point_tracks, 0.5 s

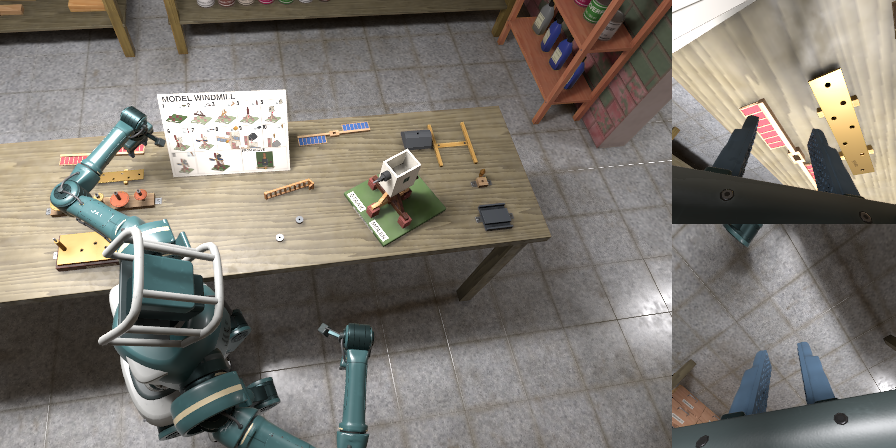R 37 363 1288, -8 47 88, 22 -85 47, 28. L -684 -261 1626, -32 28 90, -52 74 -42, 50. Base. Camera 1472, 7 -46 -88
0: (353.2, 345.2, 1.182)
1: (346.5, 364.3, 1.277)
2: (350.1, 347.1, 1.299)
10: (134.7, 131.4, 1.518)
11: (129.6, 154.2, 1.611)
12: (143.9, 140.6, 1.641)
base: (0.000, 0.000, 0.000)

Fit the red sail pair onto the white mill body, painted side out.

0: (353.1, 345.2, 1.183)
1: (346.4, 364.3, 1.277)
2: (350.0, 347.1, 1.300)
10: (111.5, 123.1, 1.546)
11: (108.2, 149.8, 1.632)
12: (115.9, 133.8, 1.663)
